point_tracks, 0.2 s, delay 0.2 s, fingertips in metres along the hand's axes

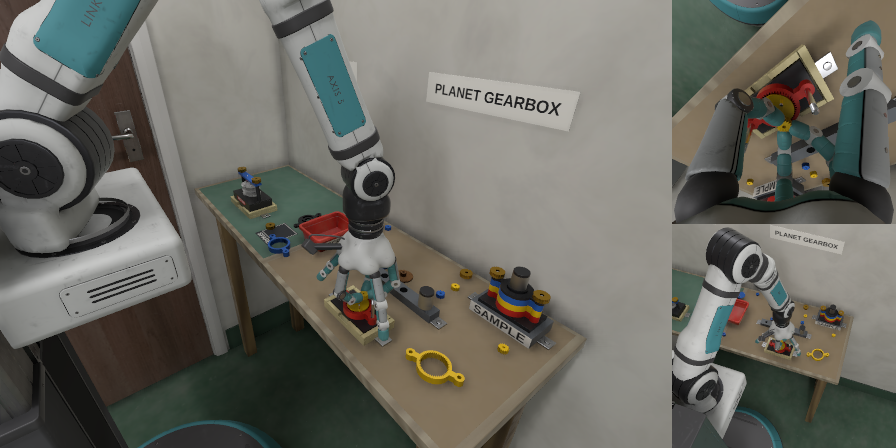R 54 141 692, 2 87 50, 82 -30 49, 11, tips 0 -13 132, 100 -32 140, 9 10 132, -7 11 132, -89 -29 145. Base. Camera 511, -2 -86 -50
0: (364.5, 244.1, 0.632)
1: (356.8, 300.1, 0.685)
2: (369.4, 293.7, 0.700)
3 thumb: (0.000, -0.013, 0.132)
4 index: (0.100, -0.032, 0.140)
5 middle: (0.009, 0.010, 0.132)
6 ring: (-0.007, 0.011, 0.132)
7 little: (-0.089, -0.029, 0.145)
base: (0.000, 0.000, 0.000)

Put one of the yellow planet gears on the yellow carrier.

0: (364.7, 246.8, 0.635)
1: (359.3, 301.2, 0.690)
2: (367.5, 297.0, 0.700)
3 thumb: (0.000, -0.007, 0.127)
4 index: (0.100, -0.033, 0.140)
5 middle: (0.006, 0.007, 0.129)
6 ring: (-0.004, 0.006, 0.127)
